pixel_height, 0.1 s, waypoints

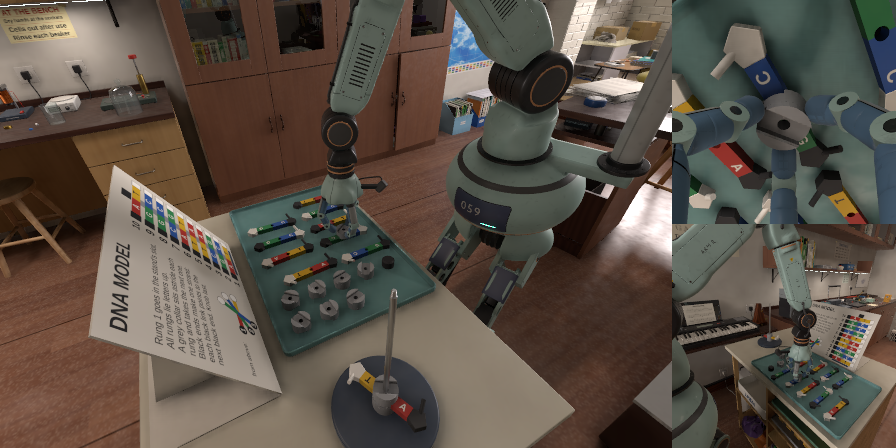R -5 482 632, 0 100 0, -54 0 -84, 32, tips 0 -23 147, 21 12 146, -21 12 147. Base. Camera 520, -3 60 80, 100 5 0

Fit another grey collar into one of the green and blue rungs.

R343228033500500500485t500503499i497498499m503498499 B500500500
